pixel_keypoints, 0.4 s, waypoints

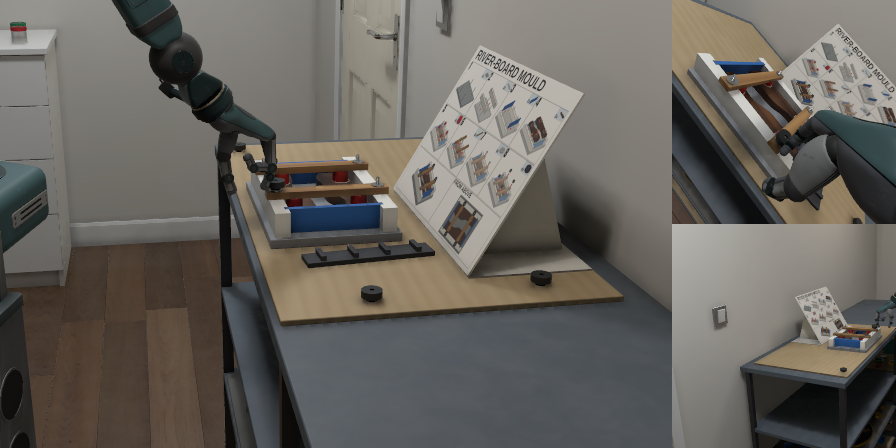R -136 -63 1482, -2 94 34, 91 -13 40, 24, tips 15 19 125, 14 72 125, 6 43 74. Base. Camera 1405, 2 -94 -34

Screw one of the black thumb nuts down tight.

R419322519408434519431430518t500500500i502500500m500500500 B500500500
